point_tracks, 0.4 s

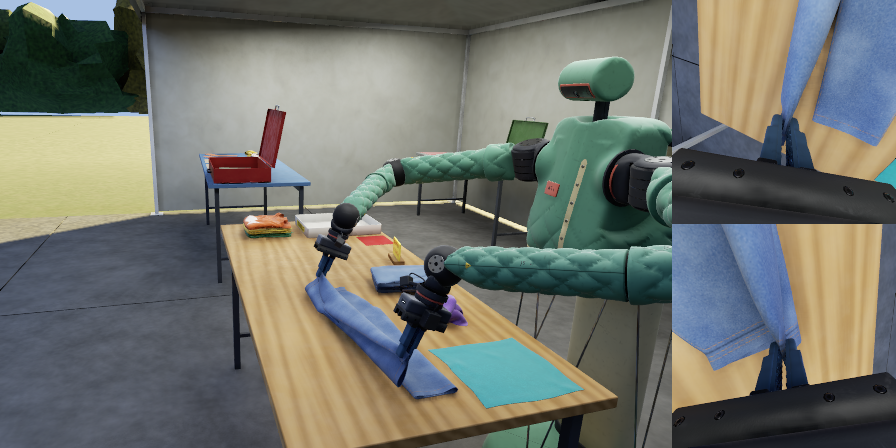R -49 164 1617, -39 91 12, -87 -33 -37, 7. L 149 278 1062, -40 91 12, 87 33 37, 7. Base. Camera 644, 3 -97 -25
0: (334.5, 239.7, 1.603)
1: (323.8, 273.8, 1.622)
2: (316.8, 271.5, 1.612)
10: (426.6, 301.9, 1.047)
11: (408.5, 352.5, 1.067)
12: (398.3, 349.6, 1.057)
base: (0.000, 0.000, 0.000)

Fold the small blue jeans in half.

0: (343.3, 244.4, 1.616)
1: (330.0, 277.5, 1.632)
2: (323.4, 274.7, 1.622)
10: (444.7, 314.3, 1.069)
11: (423.0, 362.9, 1.085)
12: (413.7, 359.4, 1.075)
